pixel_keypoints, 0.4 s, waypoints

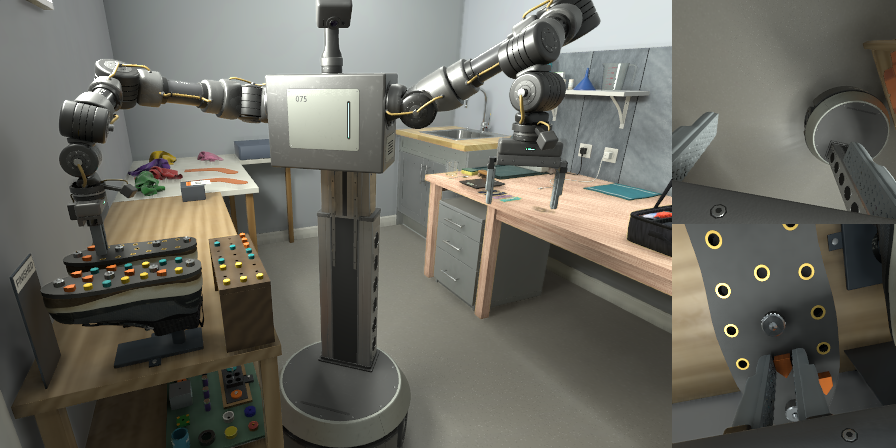R -545 55 944, 1 94 34, 37 31 -88, 16. L 376 -49 825, 1 94 34, -95 -10 31, 110. Base. Camera 569, -1 -94 -34

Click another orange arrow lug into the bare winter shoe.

R259449497270518500269528494 L691374500
